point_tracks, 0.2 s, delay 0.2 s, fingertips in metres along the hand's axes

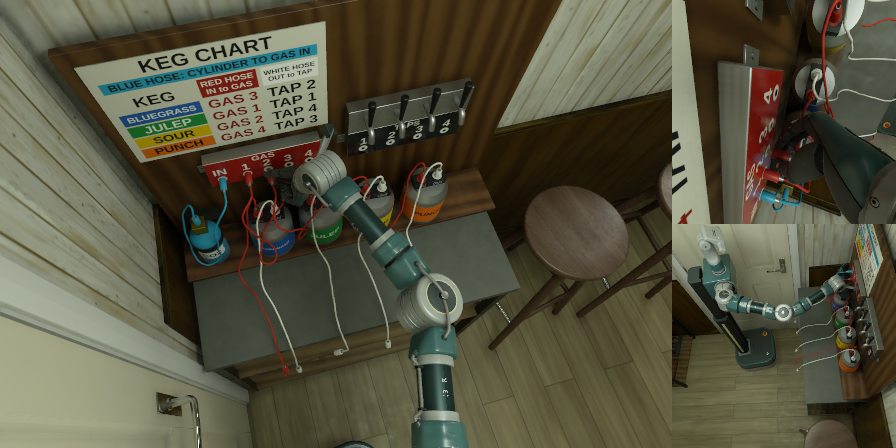R -150 -111 1082, -88 -15 46, 40 30 87, 9, tips 15 34 124, 24 59 125, 6 58 125, -10 43 56, -22 42 51. Base. Camera 2057, 0 -42 -91
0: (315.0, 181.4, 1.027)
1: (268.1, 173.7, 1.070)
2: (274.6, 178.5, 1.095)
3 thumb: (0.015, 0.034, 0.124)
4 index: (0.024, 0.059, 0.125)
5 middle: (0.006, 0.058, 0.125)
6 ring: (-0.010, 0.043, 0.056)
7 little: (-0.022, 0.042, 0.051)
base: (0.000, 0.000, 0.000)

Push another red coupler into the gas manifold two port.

0: (314.4, 180.1, 1.030)
1: (268.7, 173.2, 1.076)
2: (273.2, 176.5, 1.093)
3 thumb: (0.018, 0.051, 0.118)
4 index: (0.022, 0.051, 0.122)
5 middle: (0.005, 0.049, 0.121)
6 ring: (-0.010, 0.042, 0.056)
7 little: (-0.021, 0.041, 0.051)
